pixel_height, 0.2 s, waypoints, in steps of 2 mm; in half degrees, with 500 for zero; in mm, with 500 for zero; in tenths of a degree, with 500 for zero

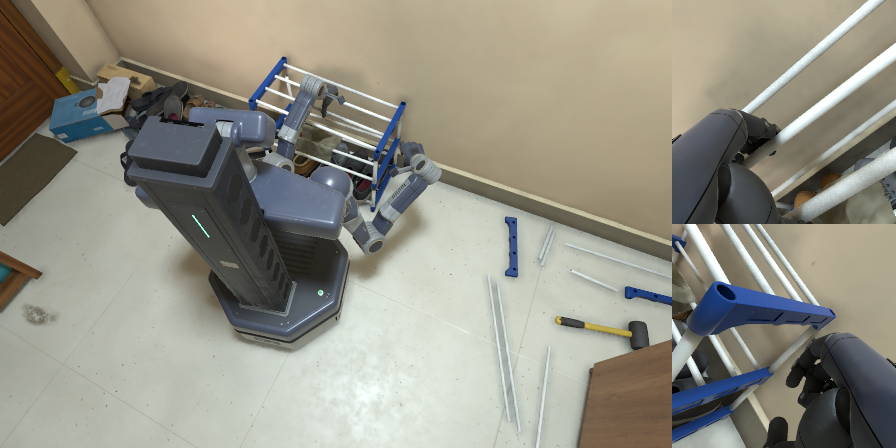R 195 1204 925, -6 94 33, -18 -34 92, 18, tips 17 24 107, 17 70 108, 6 44 74, -10 40 66, -21 39 60. L -88 1146 1155, -11 99 7, -44 2 -90, 80, tips 15 -4 124, 21 -103 125, 4 -94 125, -12 -98 122, -27 -95 107. Base. Camera 1586, -5 88 48, 100 5 0

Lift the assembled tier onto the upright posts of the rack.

R403159191500500500501t500500500i500500500m500500499l500500500 L328108213497500495485t498467497i500511503m500510499r501505500l500501500 B500500500
